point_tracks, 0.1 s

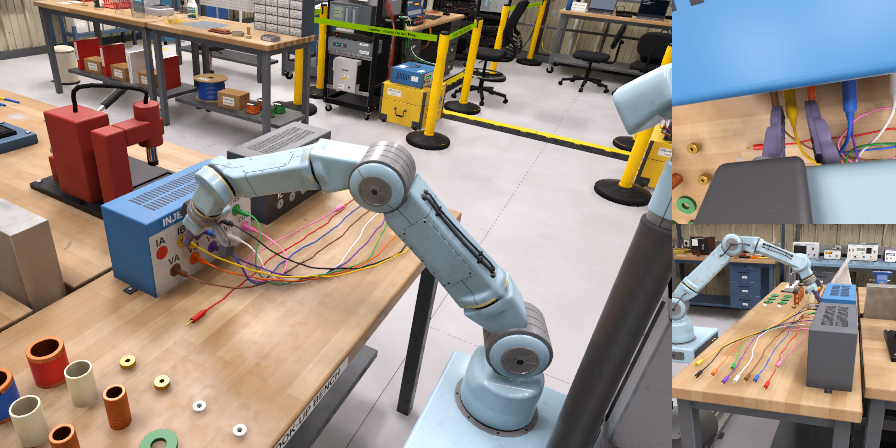R -320 34 1093, -50 60 62, 47 -41 78, 22. Camera 1596, 6 -87 -50
0: (207.0, 204.4, 1.019)
1: (181.3, 243.1, 1.077)
2: (194.6, 234.7, 1.110)

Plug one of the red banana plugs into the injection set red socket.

0: (216.0, 200.5, 1.007)
1: (187.5, 242.1, 1.057)
2: (198.3, 232.7, 1.091)
